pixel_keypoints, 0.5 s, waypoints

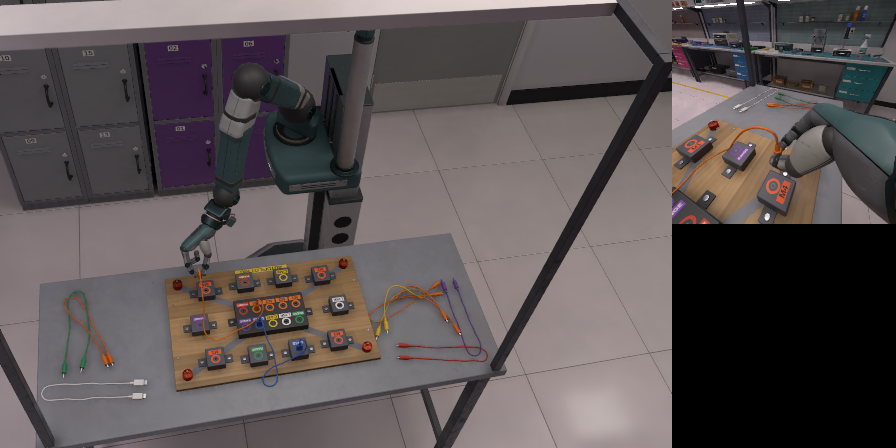R -392 139 2076, 12 97 23, -95 18 -26, 1, tips 15 36 124, 16 58 125, 7 45 63. Base. Camera 1846, 10 -63 -77

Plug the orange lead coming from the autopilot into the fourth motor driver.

R360523514369583513365584514t501504499i501496499m500500502 B500500499
